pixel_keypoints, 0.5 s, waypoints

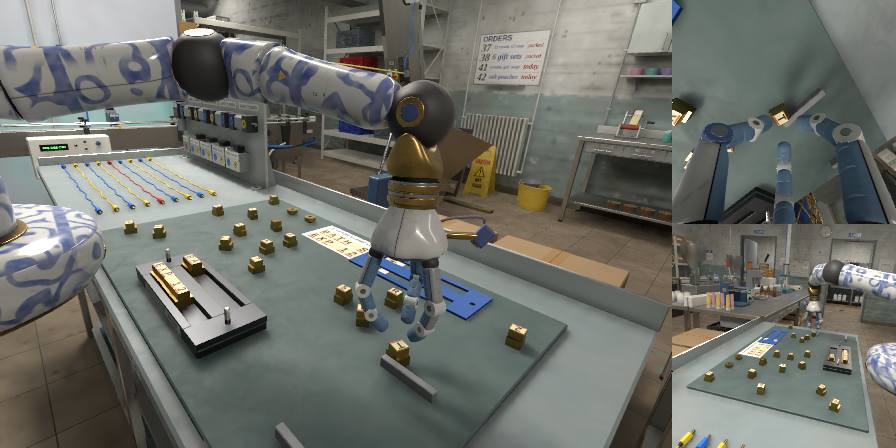R 83 123 457, -5 98 21, -50 16 -85, 32, tips 0 -24 147, 21 12 147, -21 12 147. Base. Camera 346, 4 -93 -35

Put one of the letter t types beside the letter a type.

R567508595582647478543644559t500500500i500500500m500500500 B500500500
